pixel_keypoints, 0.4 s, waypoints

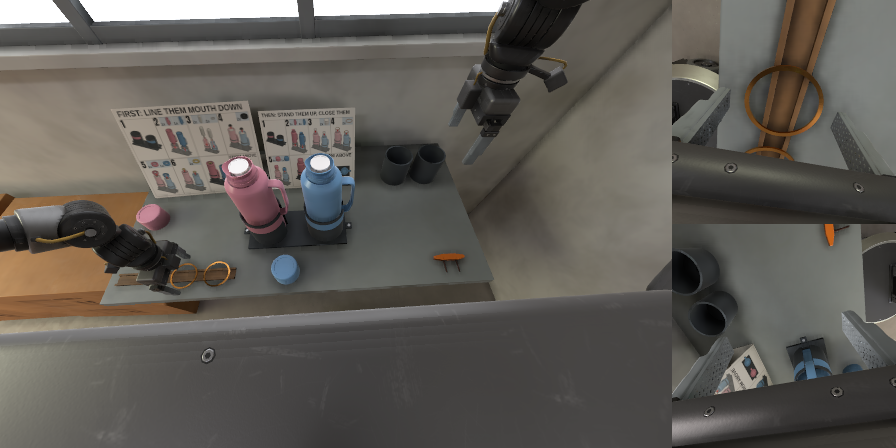R 274 -185 487, 0 49 87, -1 87 -49, 110. L -471 150 678, 0 49 87, -6 -87 49, 102. Base. Camera 693, 0 -49 -87

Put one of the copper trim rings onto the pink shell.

R658285500 L319553518352546515342604516 B500500500
